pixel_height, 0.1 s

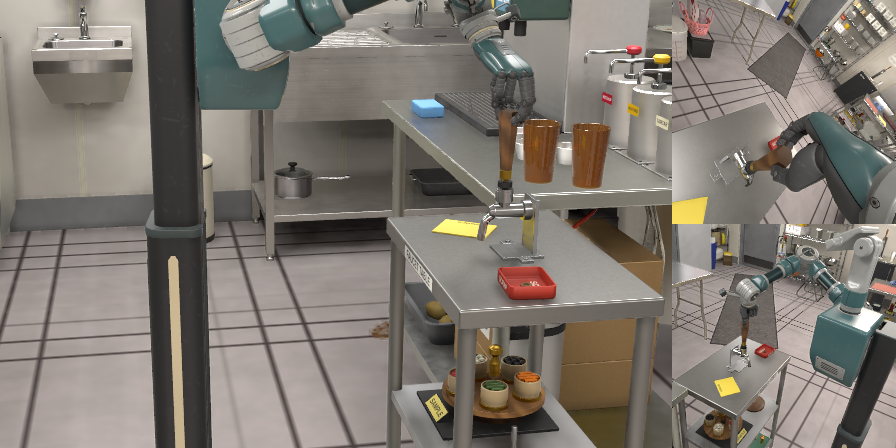R 316 388 1922, 0 100 -1, 62 0 -79, 28, tips 15 24 124, 23 66 125, 6 66 125, -10 43 56, -22 42 51. Base. Camera 652, 0 30 96, 100 -1 0

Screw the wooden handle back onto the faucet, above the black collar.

R510114264499558500485t503516497i499492498m500494498r500500500l501499500 B500500500
